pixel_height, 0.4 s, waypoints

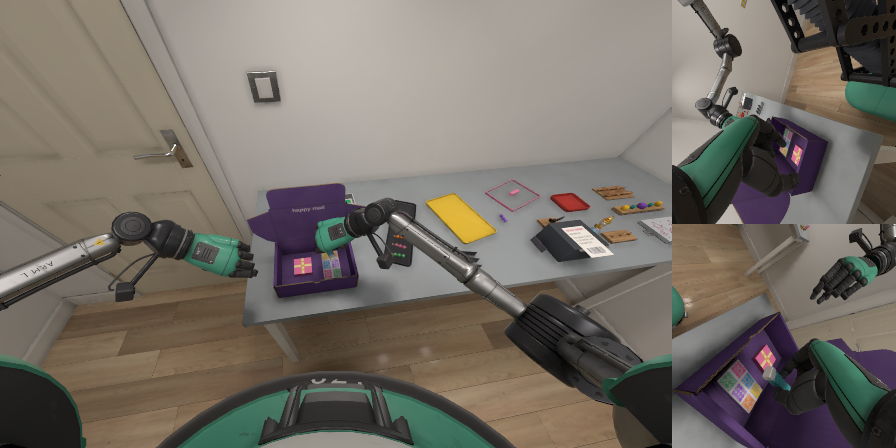R -21 524 362, -11 92 39, -96 0 -28, 5, tips 15 32 124, 16 60 125, 7 45 63, -10 43 56, -22 41 51. L -221 474 271, 16 90 40, -94 2 34, 26, tips 15 -18 125, 15 -76 125, 6 -43 74, -10 -40 66, -21 -39 60. Base. Head 0 48. Camera 641, 0 76 66, 100 0 0

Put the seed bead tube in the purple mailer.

R325247115500500501495t502511497i501491497m500500500r500499500l500500500 L242267167500500500501t500500500i500500500m500500500r499500500l501500500 B500500500
